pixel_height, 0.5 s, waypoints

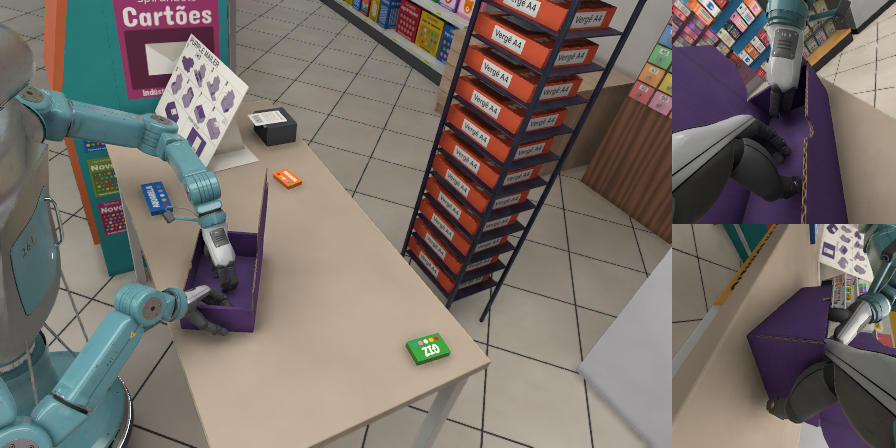R -132 873 669, 69 72 -7, 6 4 100, 24, tips 15 28 124, 21 66 125, 4 67 126. L -163 879 799, 2 100 -1, -59 2 81, 32, tips 15 -24 124, 21 -73 126, 4 -70 125. Base. Camera 897, 8 64 76, 99 -13 0

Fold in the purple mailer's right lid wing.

R220299111508504530499t500501500i500499500m500500500 L219283000501500502496t500500501i500507499m500500500 B500500500
